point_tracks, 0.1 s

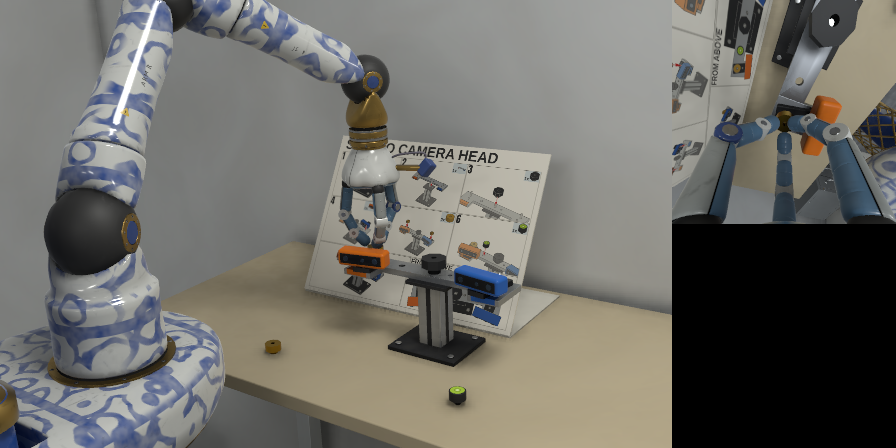R 61 21 1367, 7 95 30, -72 25 -64, 12, tips 0 -15 146, 12 7 146, -12 8 146. Base. Camera 603, -7 -95 -30
0: (369.0, 163.2, 1.332)
1: (380.3, 233.8, 1.378)
2: (366.2, 239.1, 1.357)
3: (0.000, -0.015, 0.146)
4: (0.012, 0.007, 0.146)
5: (-0.012, 0.008, 0.146)
base: (0.000, 0.000, 0.000)

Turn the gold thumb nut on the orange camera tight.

0: (368.8, 163.4, 1.332)
1: (376.6, 233.0, 1.384)
2: (370.0, 240.1, 1.352)
4: (0.014, 0.008, 0.147)
5: (-0.015, 0.008, 0.147)
